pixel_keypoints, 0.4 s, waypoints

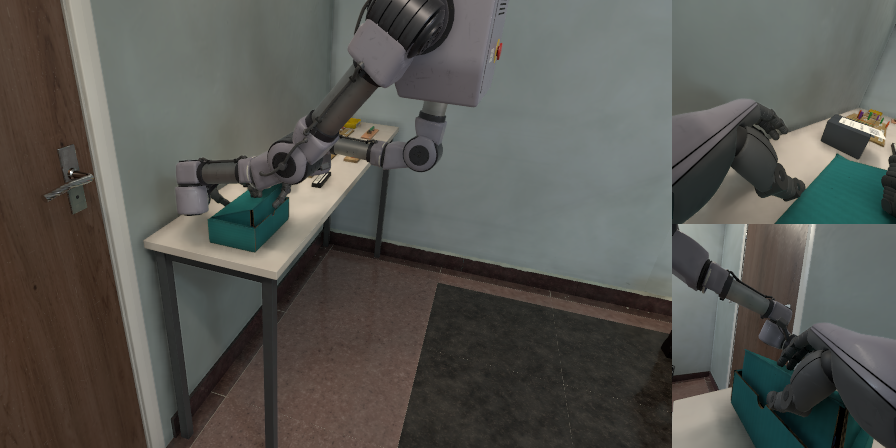R -189 -70 1264, -34 88 -33, -75 -47 -47, 40, tips 16 19 124, 23 71 125, 5 76 125, -13 77 121, -33 72 110. L -336 -81 1334, 38 24 89, 69 56 -45, 70, tips 15 -4 124, 24 -89 125, 5 -89 125, -15 -89 122, -37 -87 110. Base. Camera 624, 5 -89 -45

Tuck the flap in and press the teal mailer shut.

R447407499440470501420452498t500499500i500501500m500501500r500501500l500501500 L353426469390462471370433474t501503500i500500500m500500500r500500500l500499500 B500500500
